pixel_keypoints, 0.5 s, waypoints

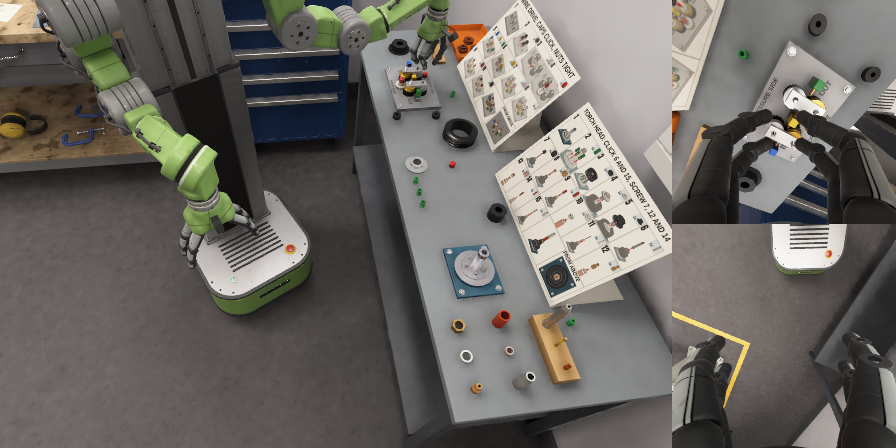R -249 36 912, -2 55 84, 83 -46 32, 126, tips 18 -74 147, 18 74 147, -18 74 147, -18 -74 147. L 291 -528 1367, -3 55 83, -81 48 -34, 26, tips 18 21 147, 18 -21 147, -18 -21 146, -18 21 147. Base. Camera 1761, 2 -55 -83

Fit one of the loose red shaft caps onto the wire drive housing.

R372476500i500500500m500500500r500500500 L601197510585248516599251503t500500500i500500500m500500500r500500500 B500500500
